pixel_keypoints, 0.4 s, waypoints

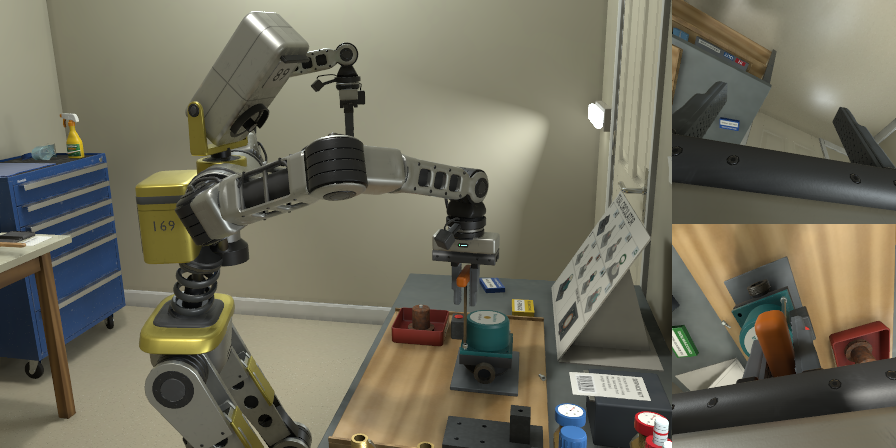R 236 134 1182, 4 97 25, -92 -6 38, 17. L 37 -247 1768, 4 97 25, 0 -25 97, 110. Base. Camera 615, -4 -97 -25

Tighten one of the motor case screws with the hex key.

R628514500632607509622610491 L511297500 B500500500
